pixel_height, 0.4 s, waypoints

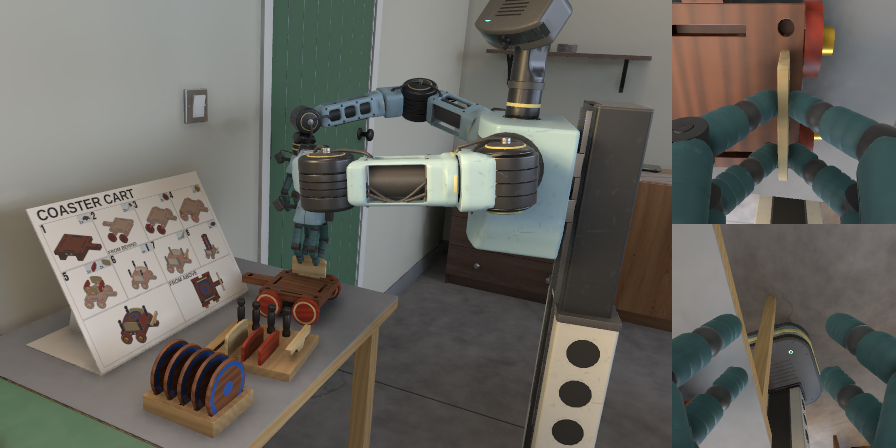R -70 375 1419, -1 100 1, 56 0 83, 47, tips 19 -32 131, 19 32 131, -19 31 131, -19 -31 131. L -36 433 1183, 0 100 -2, 32 2 95, 0, tips 18 7 130, 19 -8 130, -19 -8 130, -19 7 130. Base. Camera 533, 2 28 96, 100 -5 0

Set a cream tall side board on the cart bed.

R301204158500500500499i500500500m500500500r500500500 L309257098500500500508t500505500i500495500m500495500r500505500 B500500500
